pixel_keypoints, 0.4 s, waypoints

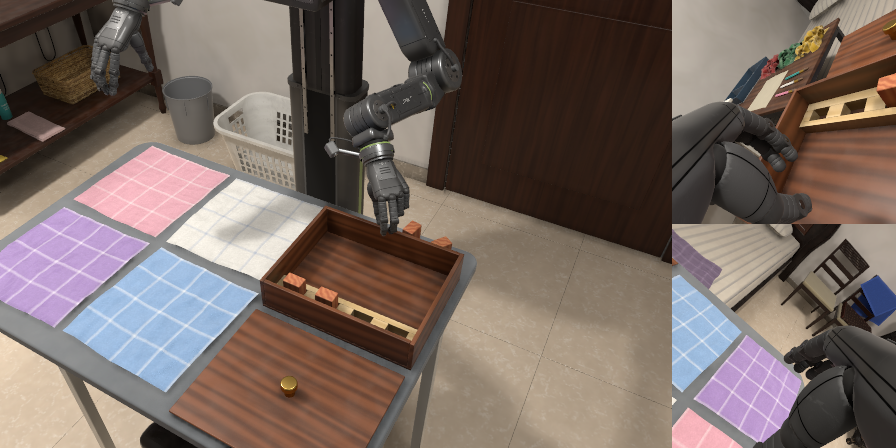R -375 -267 1083, 0 75 66, -49 58 -65, 81, tips 13 -10 103, 18 89 104, 3 90 105, -11 90 102, -24 88 86. L 88 1 1104, 8 88 46, -28 -42 86, 27, tips 12 -19 105, 20 -59 105, 6 -59 105, -9 -34 55, -18 -33 50. Base. Camera 848, 0 -75 -66

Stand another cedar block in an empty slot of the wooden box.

R279184500 L564387537562465537583475542t500500500i500500500r500500500l501500499 B500500500
